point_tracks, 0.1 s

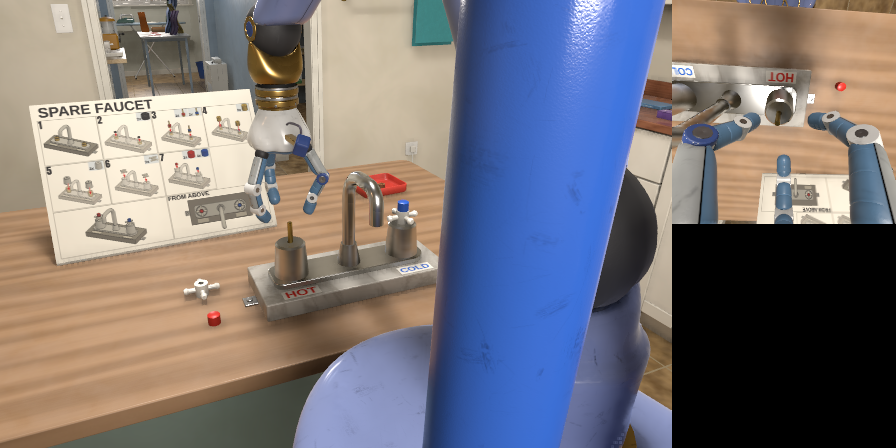R -81 -29 773, 1 91 42, -100 -3 8, 62, tips 0 -39 146, 33 20 147, -34 19 146. Base. Camera 1290, -1 -91 -41
0: (277.6, 125.6, 0.724)
1: (308.4, 204.4, 0.770)
2: (255.4, 203.0, 0.777)
3: (0.000, -0.039, 0.146)
4: (0.033, 0.020, 0.147)
5: (-0.034, 0.019, 0.146)
base: (0.000, 0.000, 0.000)

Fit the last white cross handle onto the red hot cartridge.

0: (253.3, 128.1, 0.724)
1: (285.9, 205.2, 0.776)
2: (231.8, 206.5, 0.772)
3: (0.000, -0.038, 0.146)
4: (0.034, 0.020, 0.146)
